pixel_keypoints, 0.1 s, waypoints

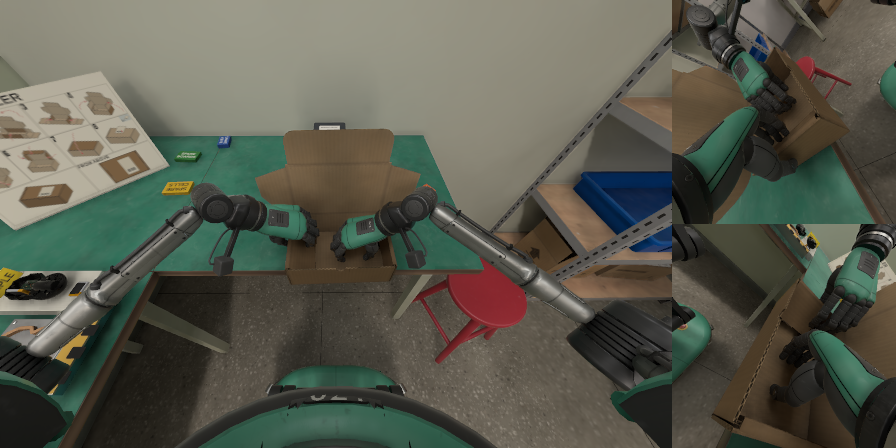R 46 82 561, -1 56 83, -100 -1 -1, 43, tips 15 18 124, 21 76 126, 4 76 125, -12 77 122, -28 78 109. L -95 44 543, 2 37 93, -100 6 -1, 37, tips 15 -21 125, 21 -74 126, 4 -73 126, -13 -73 122, -28 -75 109. Base. Head 0 46. Camera 1310, 0 -62 -79

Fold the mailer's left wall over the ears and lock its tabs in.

R522514522529550517507550518t502503500i500503500m500500500r500500499l499501500 L451513546447519545467519552t499499500i499502499m500500500r500500500l500500500 B501500500 E501500
